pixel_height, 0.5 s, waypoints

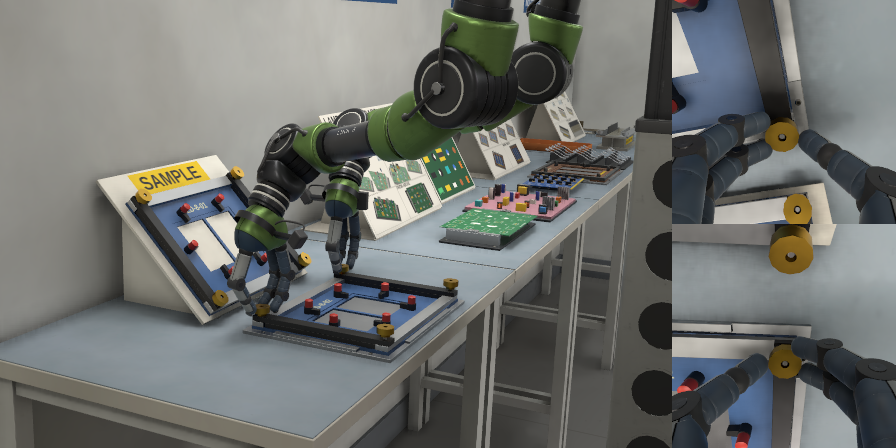R 20 427 1582, 0 100 0, 33 0 94, 20, tips 0 -21 145, 12 14 146, -12 18 146. L -105 428 1334, 0 100 0, -68 0 -73, 20, tips 0 20 145, 12 -19 147, -12 -16 146. Base. Camera 468, 1 22 98, 100 -3 0

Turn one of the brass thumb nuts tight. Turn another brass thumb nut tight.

R341262041500425500513t500496500i500511500m500505500 L261302040500426499512t500504501i500495500m500491500 B500500500
